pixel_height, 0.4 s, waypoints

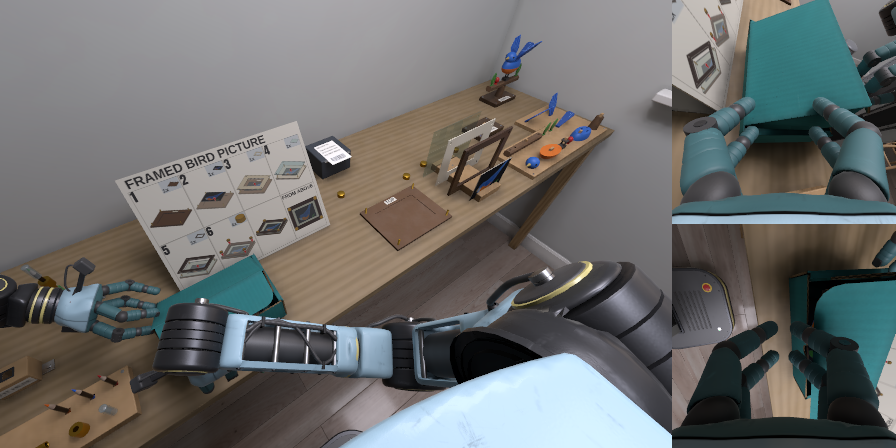R -216 543 165, -25 95 19, -50 -30 81, 12, tips 19 -14 132, 19 14 131, -19 13 131, -19 -14 131. L -365 544 256, 81 55 21, 46 -39 -80, 59, tips 19 38 131, 19 -38 131, -19 -38 131, -19 38 131. Base. Head -34 49. Camera 659, 0 75 66, 100 0 0

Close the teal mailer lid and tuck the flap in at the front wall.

R212356111502499498501i500501500m500507502r500500500 L150311107498500500503t499503500i500500500m500474498r500500500
